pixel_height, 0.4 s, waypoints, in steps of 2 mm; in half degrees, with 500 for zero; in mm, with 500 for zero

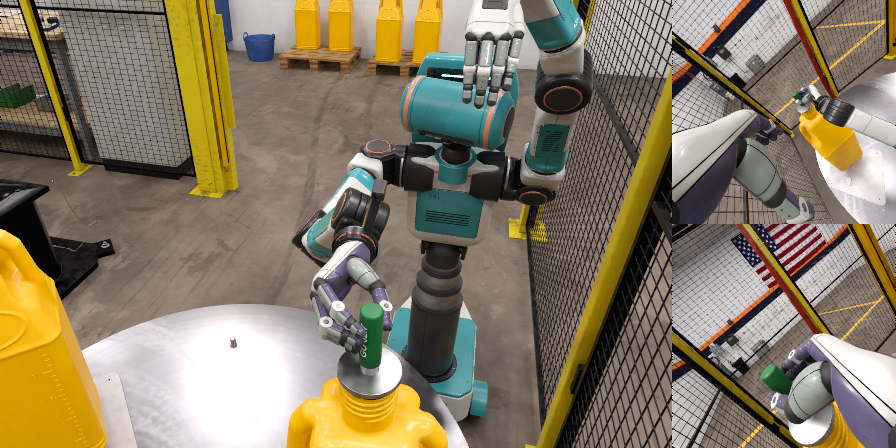R 36 423 426, 48 17 -86, -87 -3 -49, 21, tips 15 30 122, 22 66 123, 4 66 123, -13 66 119, -28 64 108. L 203 236 735, 0 100 0, 27 0 96, 93, tips 15 10 122, 21 -103 119, 4 -105 123, -13 -106 119, -28 -101 98. Camera 1249, 0 55 84, 100 1 0

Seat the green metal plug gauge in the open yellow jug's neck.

R369331408500500500485t502530487i499484496m500490496r500495498l500500500 L472084507500500500500
